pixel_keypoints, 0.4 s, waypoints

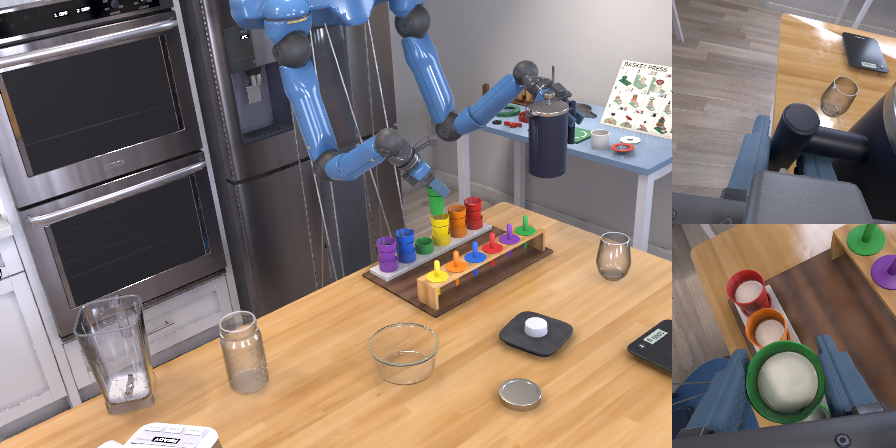R 294 -101 2047, 69 53 49, 32 39 -86, 53. L 688 -300 2080, 51 71 -49, -84 28 -47, 24. Base. Camera 1049, -11 -89 -44

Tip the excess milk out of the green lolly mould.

R590403511608433512620443517 L709304500733343503738341497 B500500500
